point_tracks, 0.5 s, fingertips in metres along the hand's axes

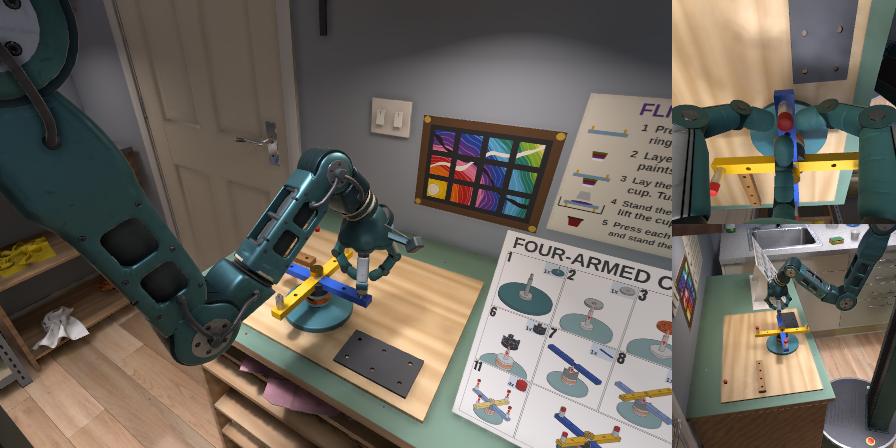R 52 109 656, 1 87 50, -93 19 -32, 21, tips 0 -19 136, 17 10 137, -16 9 136. Base. Camera 547, -1 -87 -50
0: (365.0, 225.8, 0.596)
1: (372.8, 278.9, 0.663)
2: (352.7, 284.4, 0.650)
3 thumb: (0.000, -0.019, 0.136)
4 index: (0.017, 0.010, 0.137)
5 middle: (-0.016, 0.009, 0.136)
base: (0.000, 0.000, 0.000)

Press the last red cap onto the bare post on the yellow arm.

0: (357.2, 205.9, 0.623)
1: (365.3, 258.3, 0.691)
2: (346.3, 264.2, 0.675)
4 index: (0.016, 0.009, 0.137)
5 middle: (-0.017, 0.009, 0.136)
